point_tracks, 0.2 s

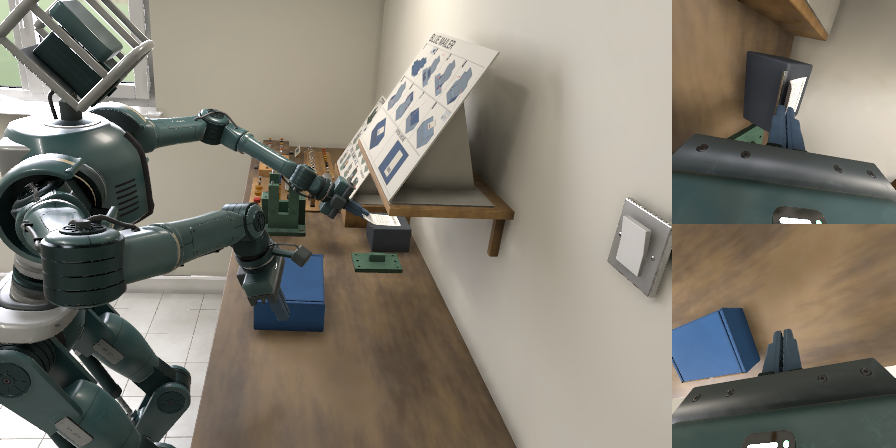R -99 162 1000, 26 80 55, -6 58 -81, 2. L 81 -30 1570, 83 47 30, 56 -77 -30, 0. Base. Camera 1487, 7 -91 -40
0: (259.2, 261.6, 0.935)
1: (282.0, 306.8, 1.009)
2: (280.4, 315.2, 0.991)
10: (328.6, 192.4, 1.534)
11: (365.0, 210.1, 1.567)
12: (361.1, 215.5, 1.573)
base: (0.000, 0.000, 0.000)

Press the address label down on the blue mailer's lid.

0: (266.8, 253.2, 0.960)
1: (290.3, 299.4, 1.033)
2: (279.4, 315.4, 0.995)
10: (331.6, 184.4, 1.524)
11: (368.2, 202.5, 1.557)
12: (364.2, 207.9, 1.563)
